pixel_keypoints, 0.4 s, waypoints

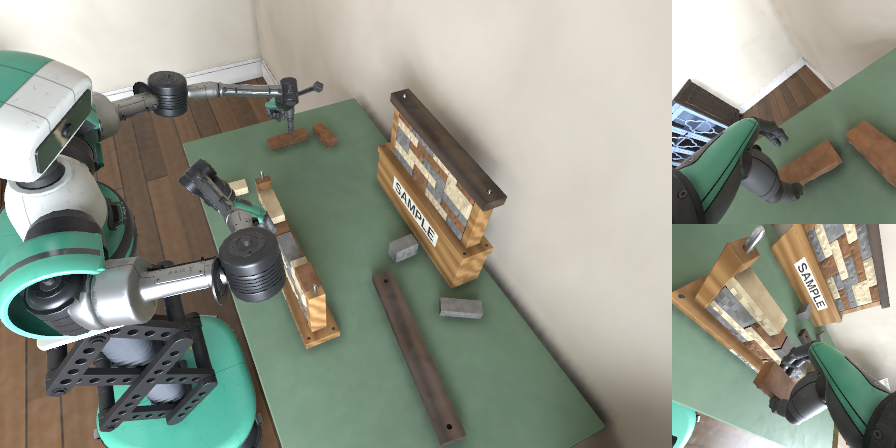R -204 44 1103, 0 88 48, 93 -17 32, 38, tips 15 20 124, 23 74 125, 6 73 125, -9 41 57, -21 41 52. L -168 -336 1509, 0 63 78, 46 69 -56, 64, tips 15 -7 124, 23 -86 126, 6 -86 126, -10 -41 66, -22 -39 60. Base. Camera 1837, 0 -63 -78

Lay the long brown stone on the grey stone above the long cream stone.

R422395503417467505435462501t503537487i498480495m499481494r499502498l500501498 L446304499455361497443338501t500501500i500500500m500500500r500500499l500500499 B500500500
